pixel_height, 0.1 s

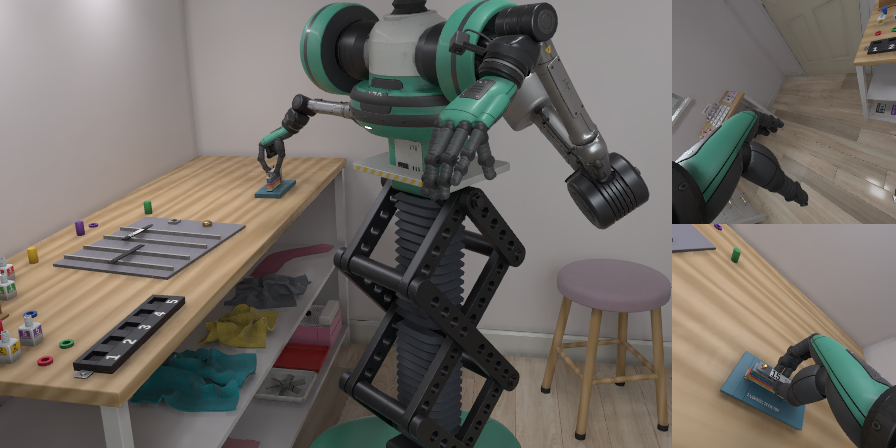R -212 502 2095, -3 100 1, -97 -3 24, 9, tips 15 35 124, 23 58 125, 6 59 125, -10 43 56, -22 42 51. L 158 243 916, 0 100 0, 79 0 62, 96, tips 15 12 123, 21 -106 124, 4 -106 125, -13 -107 122, -28 -104 102. Base. Camera 576, -1 31 95, 100 4 0

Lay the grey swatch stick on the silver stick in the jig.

R271169073500500500491t502518494i498490496m500492497r500500500l500500500 L460179333 B500500500
